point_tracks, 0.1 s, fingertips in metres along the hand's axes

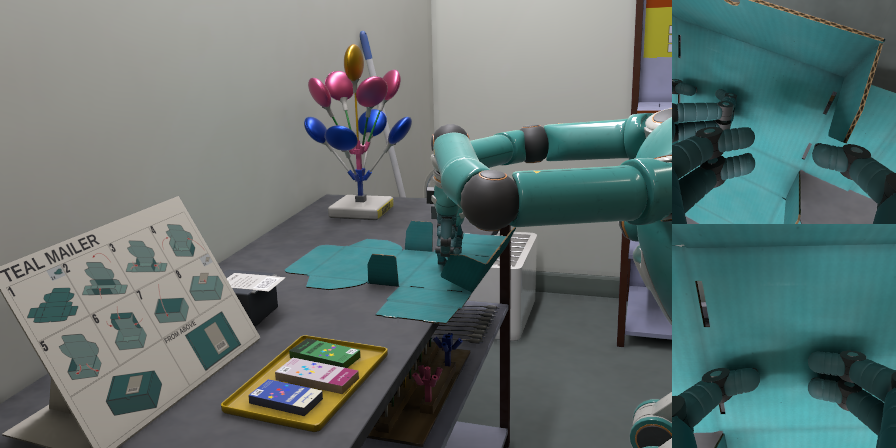R 266 87 1769, 5 96 27, -38 27 -88, 36, tips 0 -27 129, 12 26 130, -12 26 130. L 228 45 1611, 3 86 51, -14 51 -85, 44, tips 0 31 130, 12 -30 131, -12 -30 130. Base. Camera 593, -6 -96 -28
0: (450.6, 210.5, 1.736)
1: (454.3, 257.4, 1.793)
2: (448.2, 265.1, 1.744)
3 thumb: (0.000, -0.027, 0.129)
4 index: (0.012, 0.026, 0.130)
5 middle: (-0.012, 0.026, 0.130)
10: (446.9, 193.9, 1.550)
11: (444.2, 252.9, 1.584)
12: (444.9, 236.7, 1.638)
13 thumb: (0.000, 0.031, 0.130)
14 index: (0.012, -0.030, 0.131)
15 middle: (-0.012, -0.030, 0.130)
base: (0.000, 0.000, 0.000)

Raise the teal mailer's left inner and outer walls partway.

0: (451.2, 214.7, 1.738)
1: (455.5, 260.8, 1.798)
2: (449.2, 269.5, 1.746)
3 thumb: (0.000, -0.028, 0.130)
4 index: (0.012, 0.029, 0.134)
5 middle: (-0.012, 0.030, 0.133)
10: (441.3, 190.2, 1.504)
11: (440.0, 250.2, 1.543)
12: (442.5, 232.6, 1.595)
